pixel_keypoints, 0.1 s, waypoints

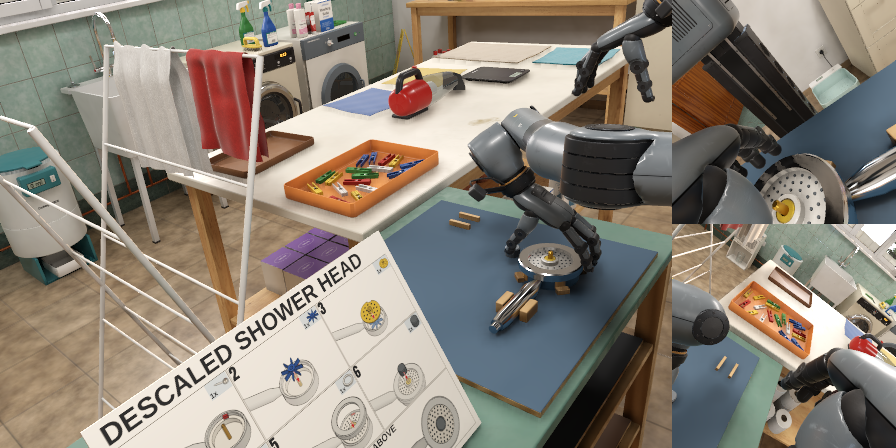R 482 -232 1008, 13 88 46, -65 -28 71, 96, tips 17 -13 122, 29 106 123, 6 107 125, -18 107 121. L 385 60 1047, 16 87 46, -82 -14 56, 96, tips 17 24 116, 30 -117 117, 6 -118 118, -19 -118 115. Base. Camera 633, -13 -88 -46

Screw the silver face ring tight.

R780193499 L712461496678550479744546518t500499500i500500499m500500500r500500500 B501500500
